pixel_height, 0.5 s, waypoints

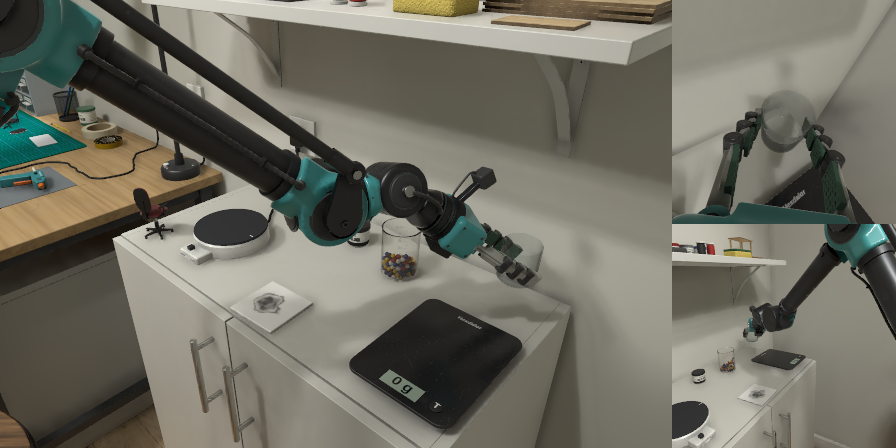R 281 437 671, 81 57 15, 12 9 -99, 58. Camera 540, 0 48 88, 100 1 0

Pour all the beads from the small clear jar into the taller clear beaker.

R520301035490495501491
